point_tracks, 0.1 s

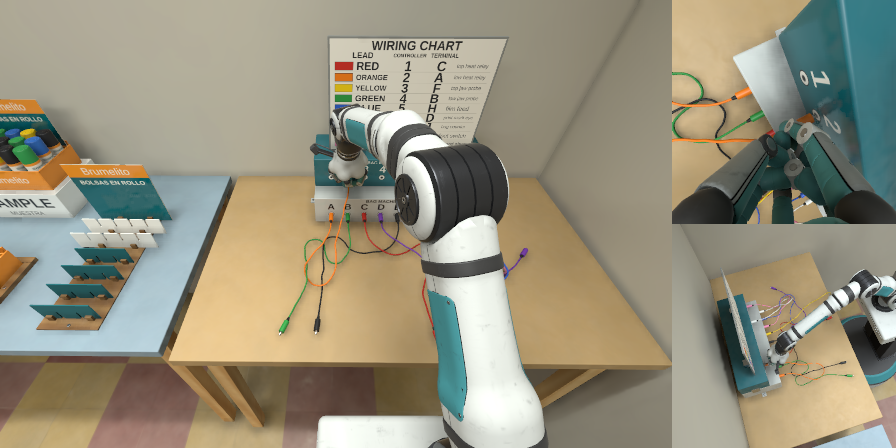R 36 -115 923, 3 44 90, 98 -21 7, 14, tips 0 24 104, 7 -5 148, 3 10 149, 4 -10 125, 23 9 79. Base. Head 0 45. Camera 1557, 0 -71 -71
0: (347.4, 158.7, 0.815)
1: (341.4, 185.3, 0.921)
2: (352.7, 183.0, 0.924)
3: (0.000, 0.024, 0.104)
4: (0.007, -0.005, 0.148)
5: (0.003, 0.010, 0.149)
6: (0.004, -0.010, 0.125)
7: (0.023, 0.009, 0.079)
base: (0.000, 0.000, 0.000)
head: (0.001, 0.785)

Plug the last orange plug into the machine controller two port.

0: (347.4, 158.4, 0.817)
1: (340.6, 185.1, 0.924)
2: (353.5, 182.5, 0.926)
3: (0.000, 0.027, 0.098)
4: (0.009, 0.002, 0.148)
5: (0.005, 0.004, 0.147)
6: (0.011, -0.016, 0.114)
7: (0.020, 0.007, 0.092)
